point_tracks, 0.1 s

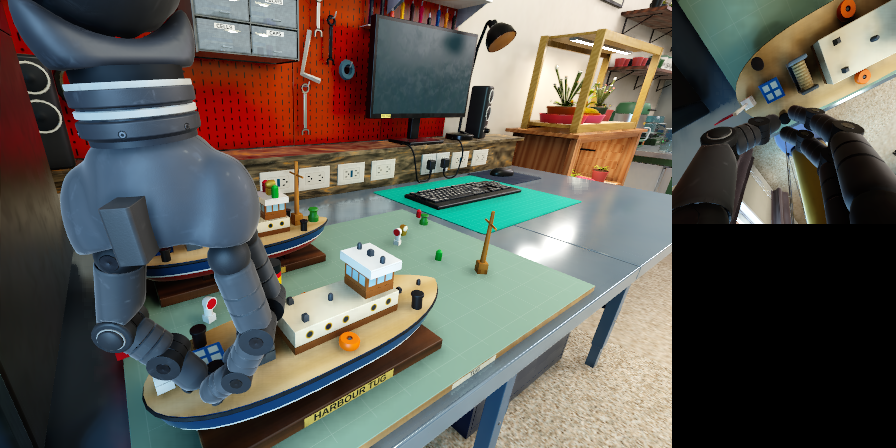R -98 111 258, 5 91 41, 100 -7 4, 3, tips 0 -16 176, 15 14 178, -15 5 176. Camera 1174, 3 -93 -36
0: (171.1, 226.5, 0.208)
1: (195.1, 366.1, 0.257)
2: (224.7, 363.5, 0.258)
3: (0.000, -0.016, 0.176)
4: (0.015, 0.014, 0.178)
5: (-0.015, 0.005, 0.176)

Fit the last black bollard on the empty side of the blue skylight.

0: (171.6, 227.9, 0.208)
1: (197.3, 367.0, 0.257)
2: (223.1, 364.7, 0.258)
3: (0.000, -0.012, 0.174)
4: (0.015, 0.007, 0.175)
